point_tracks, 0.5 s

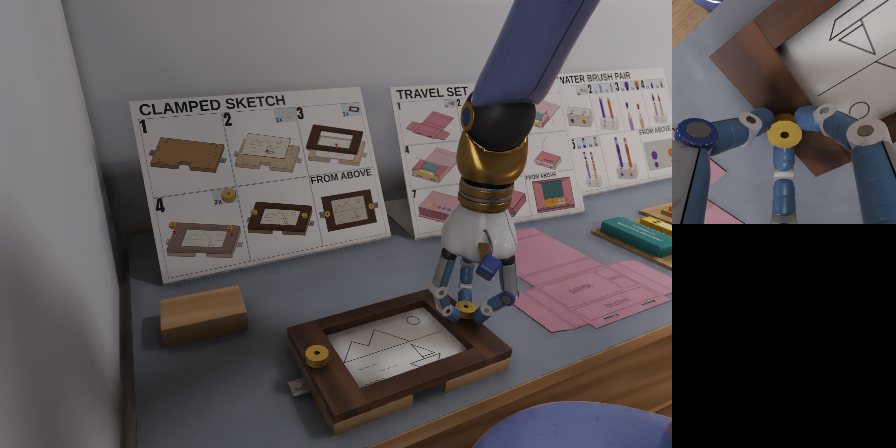R 172 110 578, 0 90 44, -76 -28 58, 21, tips 0 -18 146, 16 8 146, -16 9 146. Base. Camera 396, 1 -90 -43
0: (478.7, 224.7, 0.526)
1: (480.2, 312.6, 0.566)
2: (451.4, 300.4, 0.590)
3: (0.000, -0.018, 0.146)
4: (0.016, 0.008, 0.146)
5: (-0.016, 0.009, 0.146)
base: (0.000, 0.000, 0.000)

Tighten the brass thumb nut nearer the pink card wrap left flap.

0: (478.8, 223.7, 0.526)
1: (465.3, 311.0, 0.568)
2: (465.5, 299.7, 0.590)
3: (0.000, -0.005, 0.140)
4: (-0.004, 0.001, 0.136)
5: (-0.001, 0.001, 0.138)
